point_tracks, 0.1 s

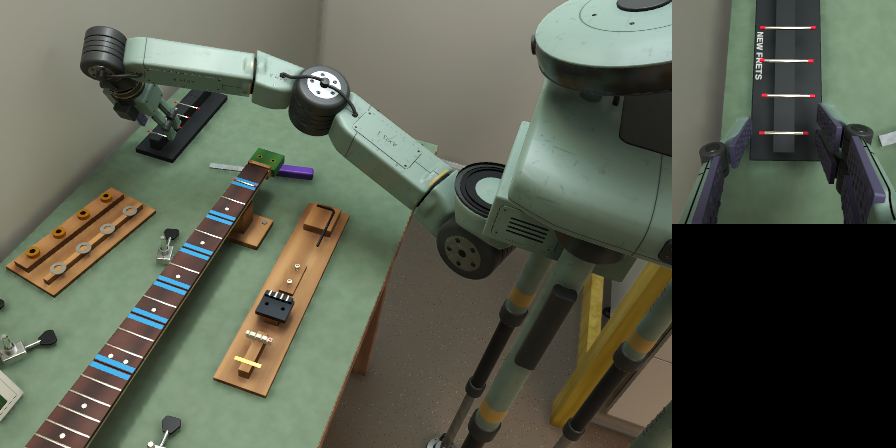R -362 -205 1252, 8 30 95, 95 28 -16, 58. Base. Camera 1750, 9 -70 -71
0: (132.7, 91.9, 1.138)
1: (138.4, 116.9, 1.258)
2: (173.1, 126.7, 1.246)
base: (0.000, 0.000, 0.000)

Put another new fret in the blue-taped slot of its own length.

0: (133.8, 95.9, 1.145)
1: (139.2, 120.6, 1.265)
2: (173.8, 130.3, 1.252)
